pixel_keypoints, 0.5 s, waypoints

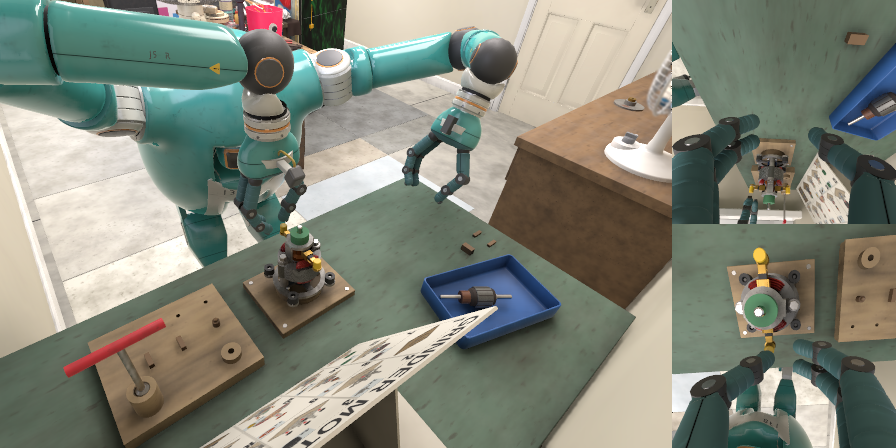R -99 -11 594, -6 76 64, -79 36 -49, 18, tips 0 -18 146, 12 17 147, -12 16 146. L 172 -71 712, -38 85 37, 64 53 -56, 49, tips 0 34 146, 12 -33 147, -12 -33 147. Base. Camera 526, 7 -76 -65

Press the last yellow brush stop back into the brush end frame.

R434397510446490507428501511t500500500i500501500m500500500 L621354500605457498575429502t500500500i500499500m500500500 B500500500
